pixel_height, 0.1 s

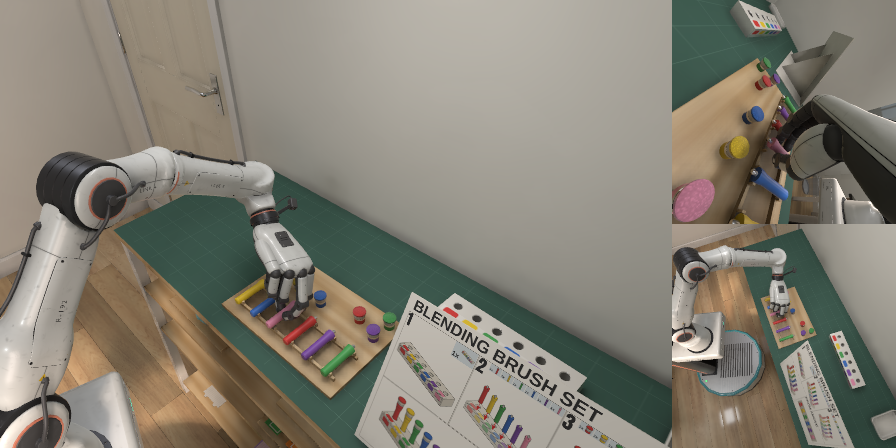R -147 809 731, -18 92 -35, 72 -12 -69, 12, tips 21 49 176, 33 83 177, 9 82 176, -14 58 84, -30 58 75. Camera 856, -3 62 79, 100 4 0

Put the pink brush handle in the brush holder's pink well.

R288300073501502497488t502516495i498492498m500494497r499501497l500501497
